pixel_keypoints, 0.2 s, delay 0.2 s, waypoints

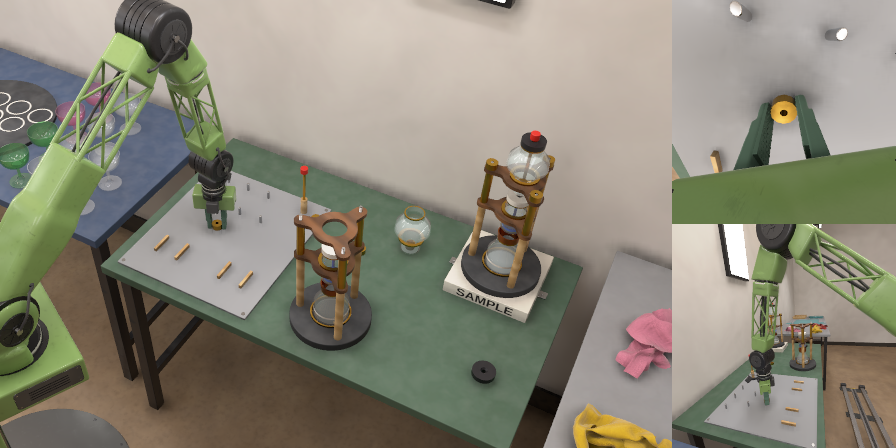R -335 8 2215, -4 72 70, 100 6 -1, 29. Base. Camera 1556, 4 -72 -69

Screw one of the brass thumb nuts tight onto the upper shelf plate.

R378446489375493490389495490 B500500500
